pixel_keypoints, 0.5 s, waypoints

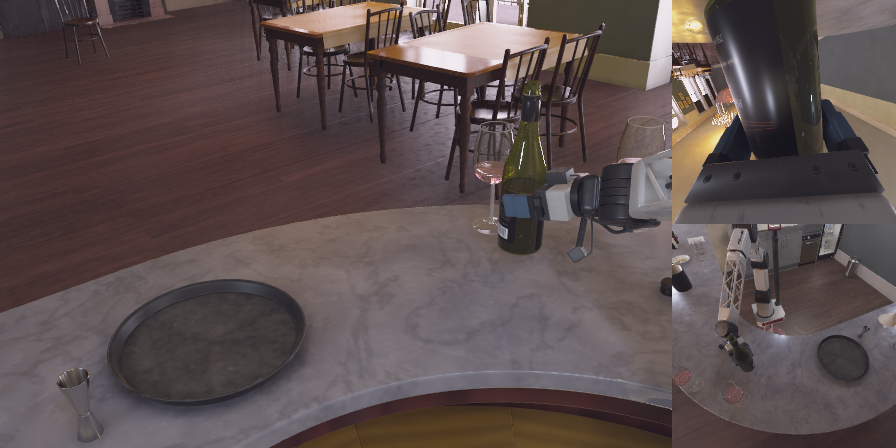R 336 -49 1150, -68 -2 73, -69 37 -63, 79. Camera 1709, -6 -88 -46

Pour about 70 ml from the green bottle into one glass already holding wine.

R761447501707442498682450498
